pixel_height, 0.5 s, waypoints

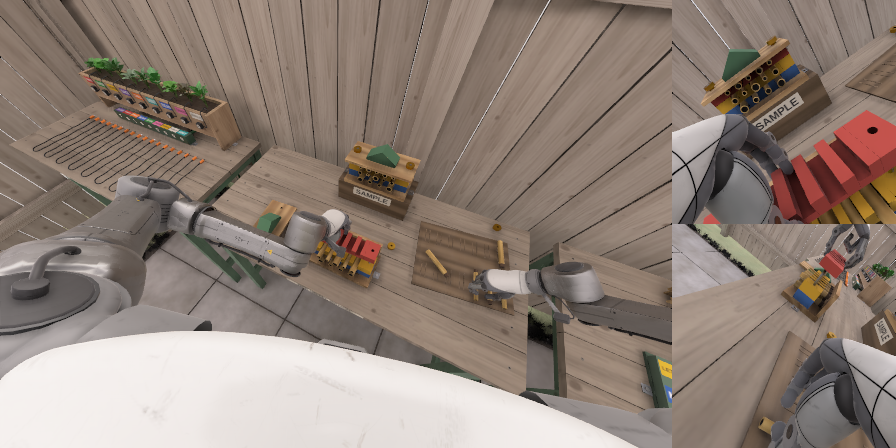R 465 727 212, 0 100 0, -93 0 37, 7, tips 17 34 122, 18 68 124, 7 47 80, -11 44 71. L 9 617 360, 7 100 4, -46 7 -89, 50, tips 13 -17 134, 26 -80 135, 7 -85 136, -11 -47 60. Base. Camera 770, 0 83 56, 100 0 0

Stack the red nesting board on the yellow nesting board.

R480294043500500500499t500500500i501500500m500500500r500500499 L338237153502503494485t500474494i499508499m500517495r500501500 B500500500
